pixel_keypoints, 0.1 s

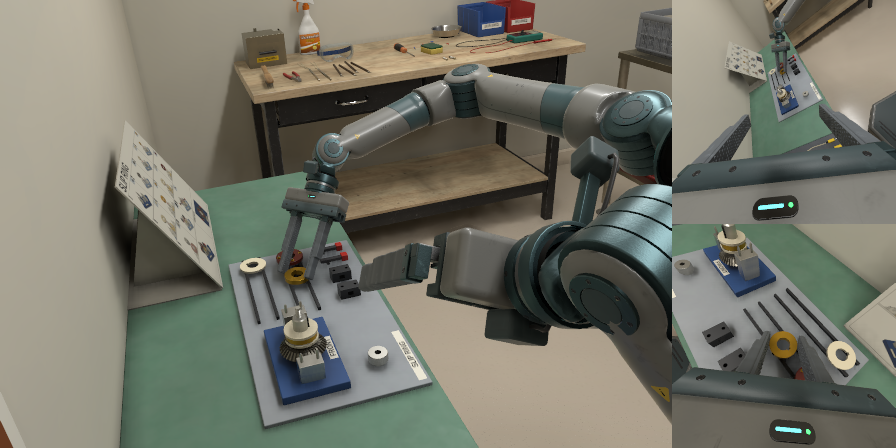R -80 94 1226, -27 94 -20, -88 -15 45, 51. L 97 66 578, -29 17 94, 94 23 24, 128. Base. Camera 685, -8 -88 -47

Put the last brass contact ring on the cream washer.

R477476482471564484446554484 L668587500667623500528577500 B500500500
